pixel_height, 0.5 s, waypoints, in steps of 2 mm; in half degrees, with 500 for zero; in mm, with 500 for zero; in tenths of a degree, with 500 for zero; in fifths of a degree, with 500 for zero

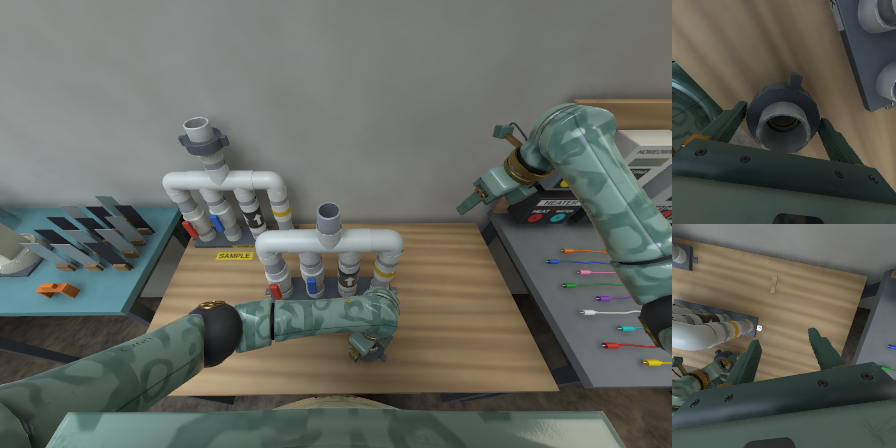R 316 386 383, -14 96 25, 90 2 43, 66. L 83 669 167, 1 100 0, 71 -1 71, 99. Base. Head 0 50. Camera 1456, 0 77 64, 100 0 0

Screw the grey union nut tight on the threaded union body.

R474203535 L367340391501516500476 B500500500
